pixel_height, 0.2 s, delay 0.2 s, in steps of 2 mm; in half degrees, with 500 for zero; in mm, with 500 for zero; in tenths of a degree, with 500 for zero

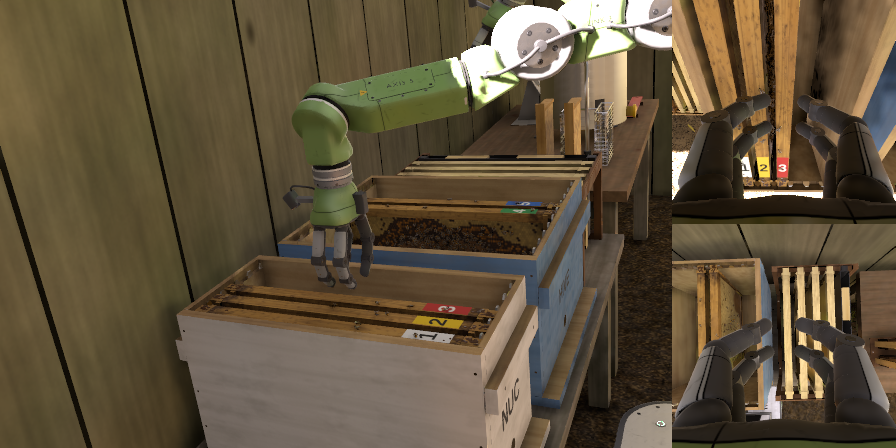R 303 230 1614, -44 87 23, 47 0 89, 25, tips 18 -21 147, 18 21 147, -18 21 147, -18 -21 147. L -41 434 993, 1 100 0, 46 0 89, 29, tips 18 22 147, 18 -23 147, -18 -23 147, -18 23 147. Base. Camera 1276, -5 33 94, 99 13 0

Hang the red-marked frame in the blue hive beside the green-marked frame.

R479065523500500500499i500500500m500500500r500500501 L346275419500500501499t500499500i500500499m500500499r500500500 B500500500
